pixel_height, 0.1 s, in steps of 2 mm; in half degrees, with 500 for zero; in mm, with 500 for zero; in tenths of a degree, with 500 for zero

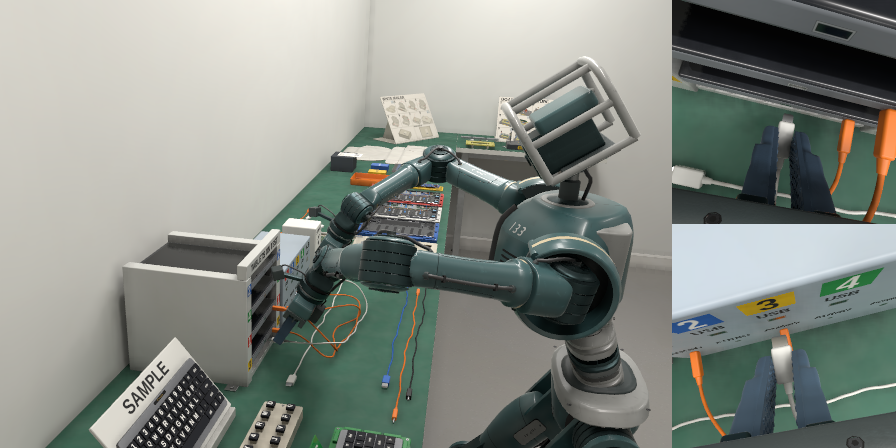R -35 619 1475, -48 87 12, 23 -1 97, 15. L -95 663 1219, -49 86 9, 18 0 98, 11. Base. Camera 1544, 1 31 95, 100 -4 0

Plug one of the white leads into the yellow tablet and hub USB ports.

R310271463500497500485 L279336439500502500489
